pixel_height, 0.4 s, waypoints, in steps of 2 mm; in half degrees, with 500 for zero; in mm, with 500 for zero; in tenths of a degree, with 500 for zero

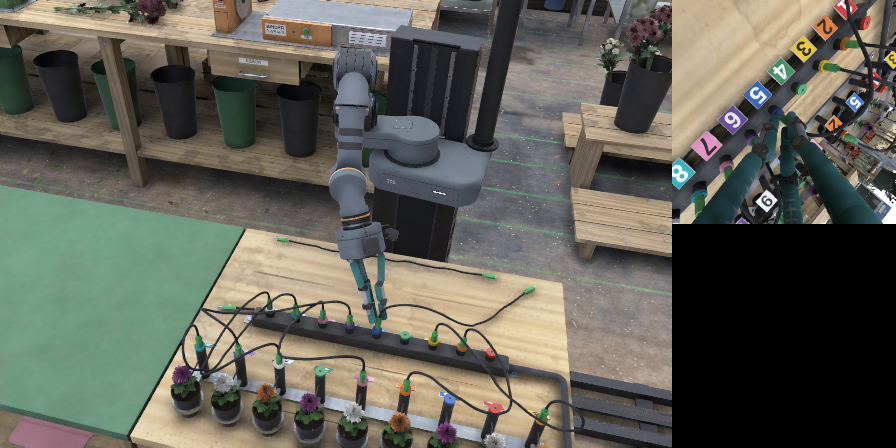R 108 971 880, 23 83 -52, 95 -30 -7, 15. Base. Camera 1861, 1 63 78, 100 -2 0

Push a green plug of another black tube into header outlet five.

R375319435503500501485 B500500500
